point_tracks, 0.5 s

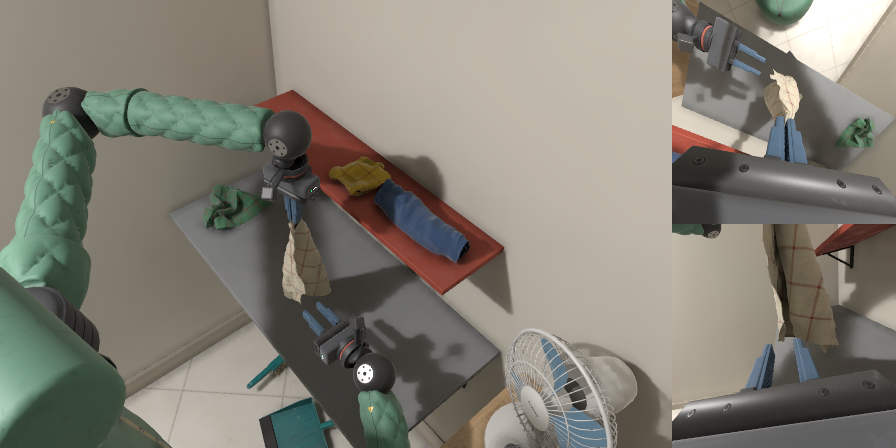R -50 202 1190, -62 -52 59, 78 -45 43, 28. L -87 -18 1093, 0 69 72, -80 -43 42, 2. Base. Camera 1164, 0 -69 -72
0: (346.4, 345.5, 1.119)
1: (304.8, 316.7, 1.179)
2: (321.5, 305.8, 1.200)
10: (290.0, 171.0, 1.007)
11: (289.7, 212.2, 1.098)
12: (297.7, 216.7, 1.089)
base: (0.000, 0.000, 0.000)

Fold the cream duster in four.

0: (341.4, 341.7, 1.126)
1: (300.3, 313.2, 1.186)
2: (316.9, 302.4, 1.207)
